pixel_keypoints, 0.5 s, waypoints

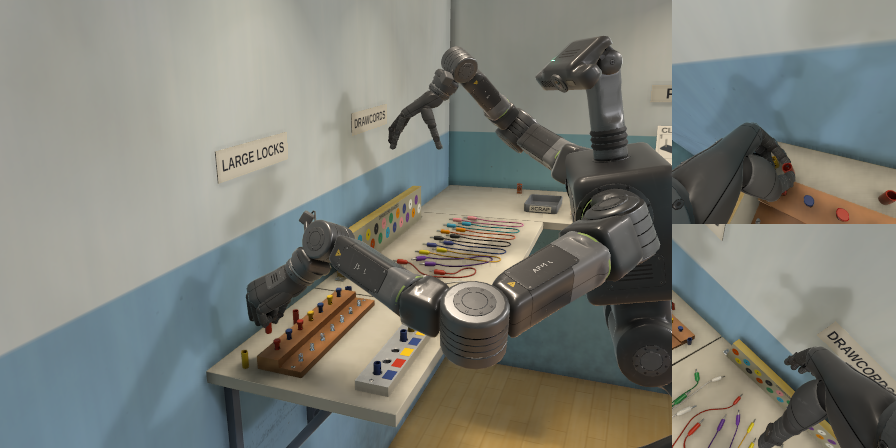R 203 -202 1603, 4 96 28, -96 -4 28, 96, tips 15 -12 123, 21 106 124, 4 106 125, -13 107 122, -28 104 102. L -130 180 1198, -7 76 64, 97 -9 21, 1, tips 15 -35 124, 17 -57 125, 7 -43 70, -10 -40 62, -21 -39 56. Base. Camera 583, -4 -96 -28

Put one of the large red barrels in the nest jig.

R578309500601381500556380500t500500500 L486578466496645467488645472t501490497i501511496m500500494r500499494l500499496 B500500500
